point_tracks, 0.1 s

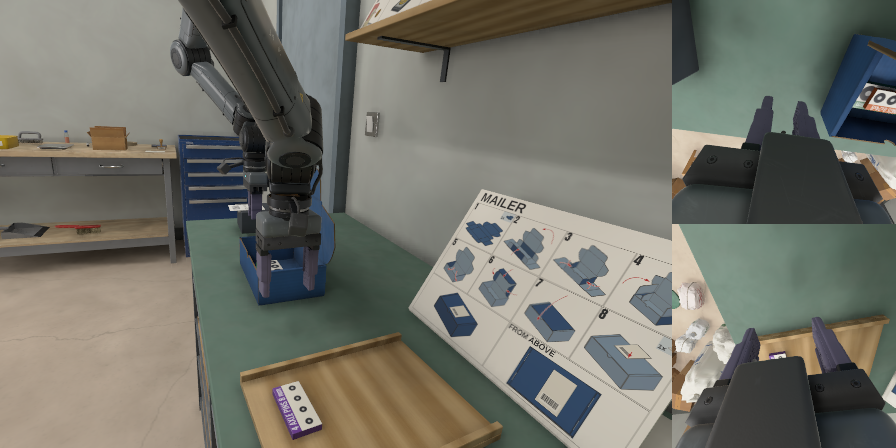R -82 101 609, -6 96 29, 90 -7 43, 67. L -233 -31 1041, -6 96 28, 40 28 -87, 28. Base. Camera 395, 6 -96 -29
0: (288.1, 214.3, 0.574)
1: (260.6, 286.8, 0.590)
2: (310.2, 279.4, 0.628)
10: (253.9, 170.6, 1.007)
11: (255.7, 214.5, 1.020)
12: (252.2, 210.2, 1.062)
base: (0.000, 0.000, 0.000)

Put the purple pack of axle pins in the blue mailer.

0: (291.5, 237.0, 0.514)
1: (260.8, 317.3, 0.529)
2: (315.6, 306.9, 0.567)
10: (253.8, 170.6, 1.007)
11: (255.6, 214.5, 1.020)
12: (252.2, 210.2, 1.062)
